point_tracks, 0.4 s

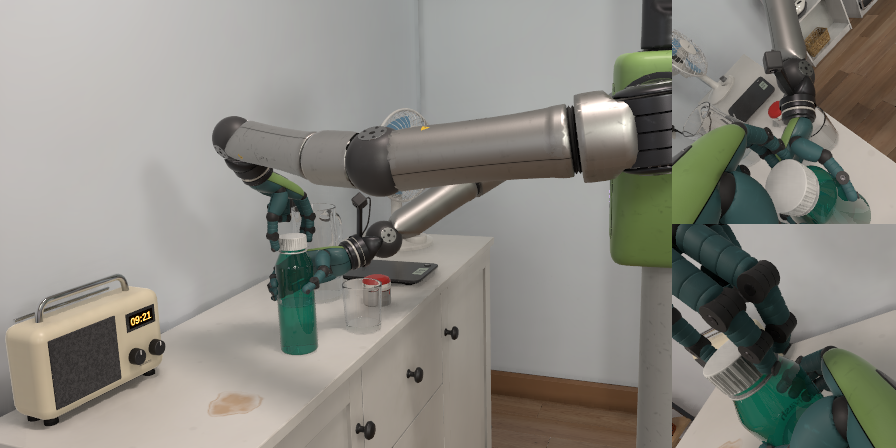R -84 114 1373, -42 52 -75, -88 -4 47, 53, tips 15 10 124, 21 77 125, 4 80 125, -12 83 121, -28 102 103. L -83 28 1368, 6 98 21, -62 20 -76, 65, tips 15 -7 124, 24 -87 125, 7 -87 125, -10 -40 66, -22 -39 59. Camera 499, -5 -98 -19
0: (317.9, 249.6, 1.462)
1: (306.4, 287.0, 1.356)
2: (272.3, 283.8, 1.390)
3: (0.015, 0.010, 0.124)
4: (0.021, 0.077, 0.125)
5: (0.004, 0.080, 0.125)
6: (-0.012, 0.083, 0.121)
7: (-0.028, 0.102, 0.103)
10: (284.8, 172.8, 1.343)
11: (273.5, 243.3, 1.336)
12: (304.5, 233.4, 1.401)
13: (0.015, -0.007, 0.124)
14: (0.024, -0.087, 0.125)
15: (0.007, -0.087, 0.125)
16: (-0.010, -0.040, 0.066)
17: (-0.022, -0.039, 0.059)

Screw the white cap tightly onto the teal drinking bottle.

0: (317.8, 249.5, 1.462)
1: (302.7, 286.5, 1.359)
2: (275.7, 284.0, 1.386)
3: (0.016, 0.055, 0.113)
4: (0.020, 0.050, 0.118)
5: (0.004, 0.064, 0.121)
6: (-0.011, 0.075, 0.119)
10: (283.7, 171.3, 1.343)
11: (278.2, 242.2, 1.329)
12: (297.6, 231.8, 1.406)
17: (-0.021, -0.039, 0.059)
